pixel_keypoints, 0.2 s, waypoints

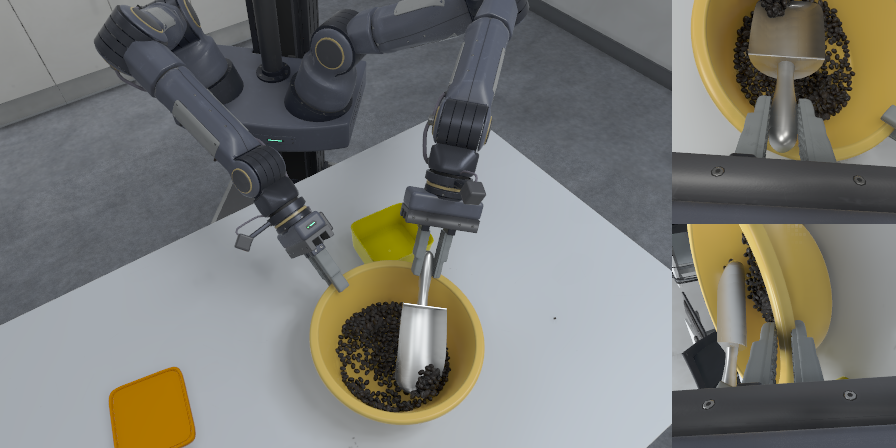R 3 98 795, 57 82 8, -37 17 91, 11. L 143 69 762, -18 95 27, -98 -15 -12, 21. Camera 778, -1 -61 -79

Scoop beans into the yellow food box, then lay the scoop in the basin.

R459498500503586503497588497 L598445516579556507591558499
